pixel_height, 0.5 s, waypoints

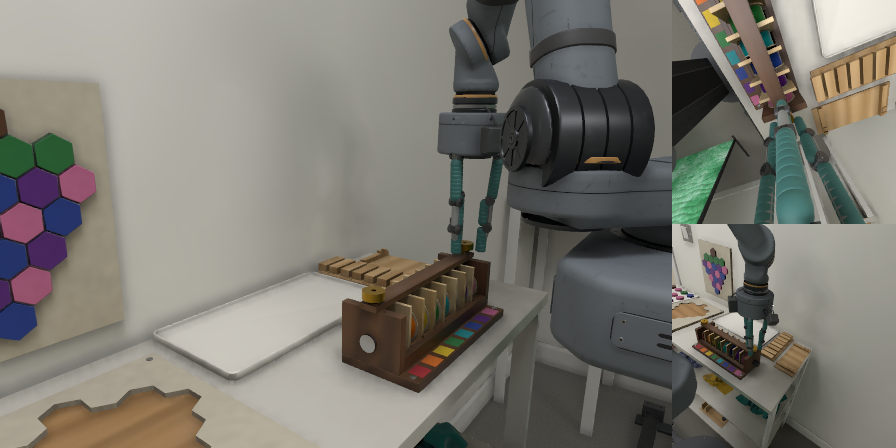R 203 198 720, 0 100 1, -96 0 29, 33. Base. Camera 308, 0 23 97, 100 0 0

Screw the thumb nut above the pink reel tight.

R464241109500561500490 B500500500
